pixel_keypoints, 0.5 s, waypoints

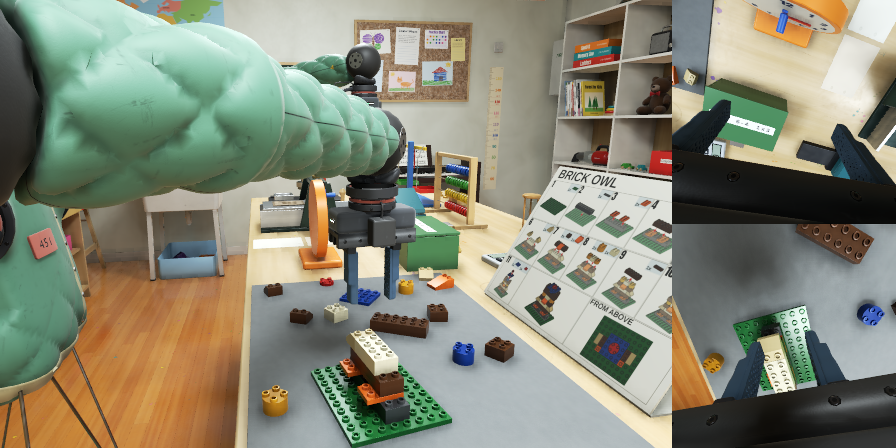R 50 95 642, 1 97 22, 96 -8 28, 45. L 70 -203 1188, 1 98 22, -26 -21 94, 110. Camera 358, -1 -98 -22

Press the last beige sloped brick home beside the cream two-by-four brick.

R569466764549564764584562743 L526313501
